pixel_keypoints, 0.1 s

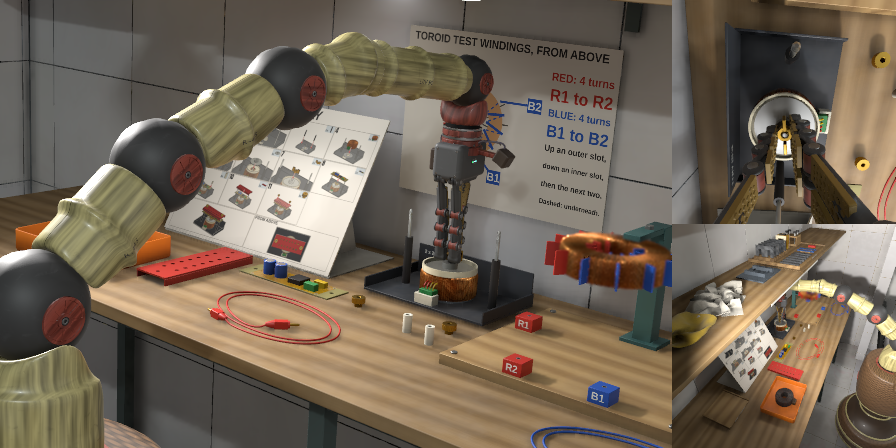R 192 39 1852, -6 97 25, -55 18 -81, 14. Base. Camera 585, 6 -97 -25

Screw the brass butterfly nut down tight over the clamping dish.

R620431500621535496607537504 B500500500
